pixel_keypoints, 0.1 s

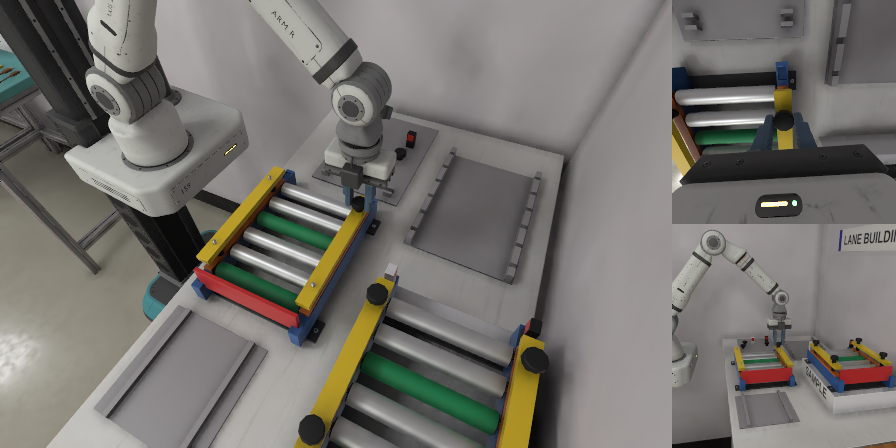R 43 -43 710, 3 63 78, 91 30 -28, 28. Base. Camera 1501, -3 -63 -78

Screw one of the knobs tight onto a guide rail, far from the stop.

R524390499519459498526468502 B500500500
